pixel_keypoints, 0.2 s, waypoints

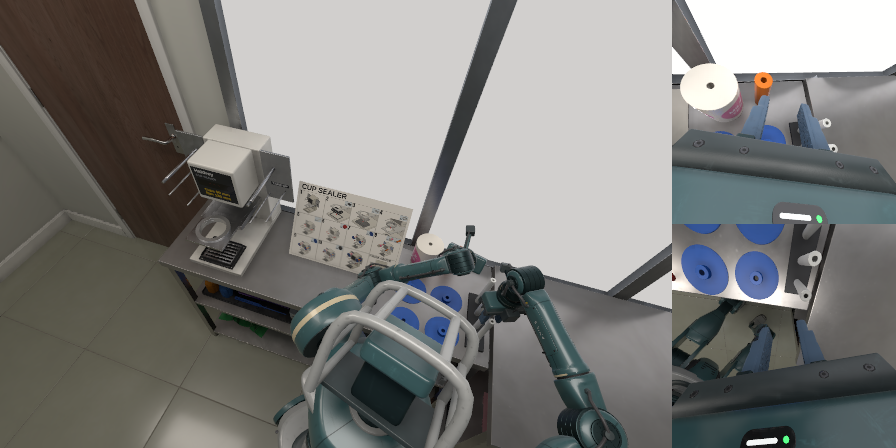R 430 263 924, -2 64 77, 100 -3 6, 34. L 424 100 1061, 46 0 89, 80 43 -42, 39. Base. Camera 1077, 3 -64 -76

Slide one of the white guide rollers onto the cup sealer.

R676606533649638527666635530 L629543488641549492622537491
